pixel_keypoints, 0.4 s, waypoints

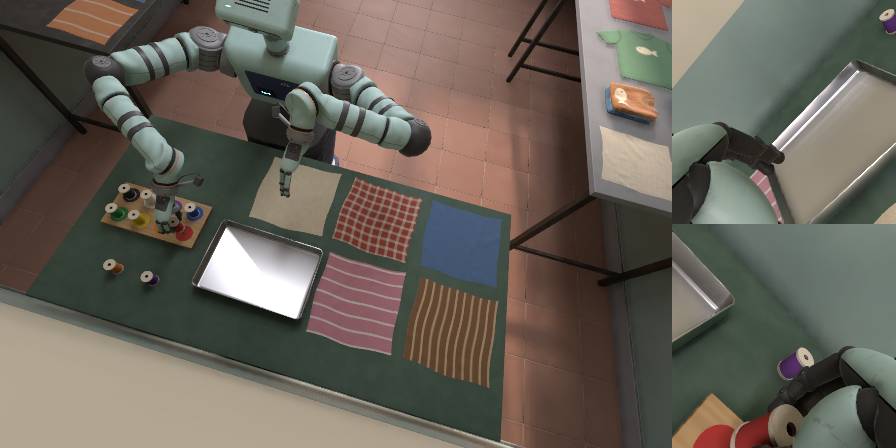R -463 0 935, -8 42 90, -31 85 -42, 23, tips 13 21 104, 18 56 105, 4 57 105. L -121 -123 864, -8 42 91, 26 -87 42, 81, tips 13 10 103, 18 -89 104, 3 -89 105. Base. Camera 1754, 8 -42 -91

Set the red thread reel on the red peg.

R324472509344494505338507512t501515496i499491498m500493498 L451388500 B500500500
